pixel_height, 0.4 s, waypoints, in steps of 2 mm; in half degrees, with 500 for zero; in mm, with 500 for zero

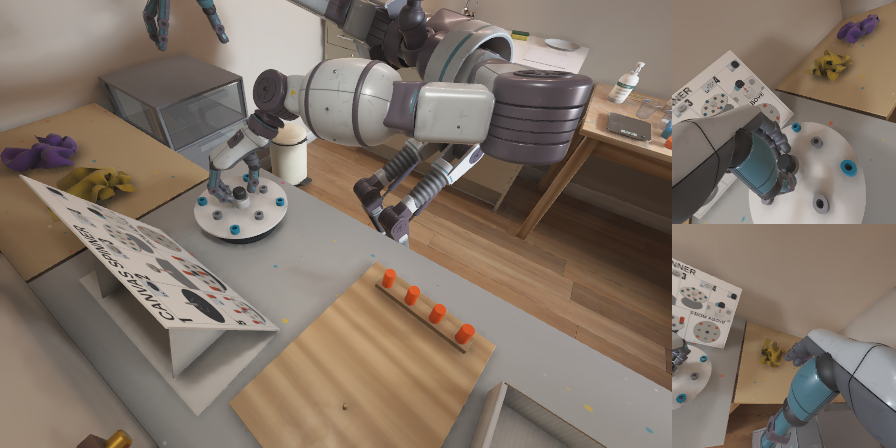R -330 246 830, 0 100 0, -88 0 -48, 119, tips 21 -14 152, 30 130 154, 6 130 155. L -209 500 582, 0 100 1, 87 0 49, 35, tips 21 -30 153, 33 -86 154, 9 -86 155. Camera 1405, 4 72 69, 100 -6 0

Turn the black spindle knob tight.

R191037580500500500500i500500500m500500500 L238188453499402499501t500500500i500500500m500500500
